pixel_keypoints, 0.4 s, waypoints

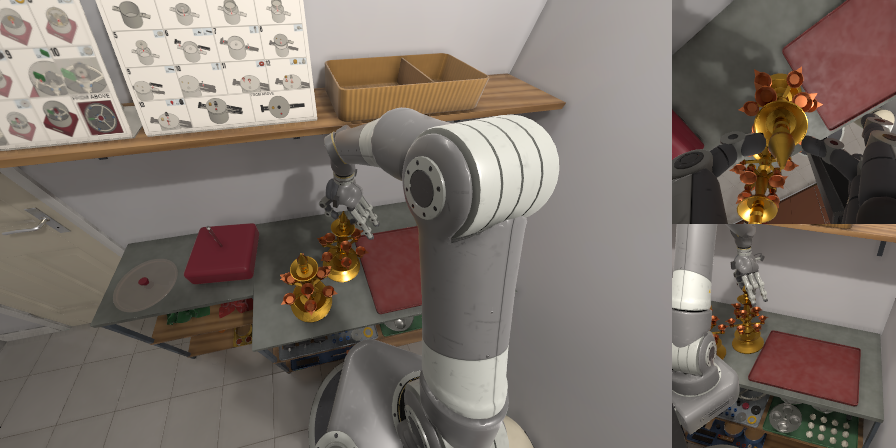R 28 -15 778, 3 65 76, 91 30 -29, 43, tips 0 -34 159, 30 106 171, 0 32 162, -30 106 171. Base. Head 18 50. Camera 908, 0 -64 -77

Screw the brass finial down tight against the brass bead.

R507452495496485501519496491t500487515i500518487m500514514r500518487 B500500500
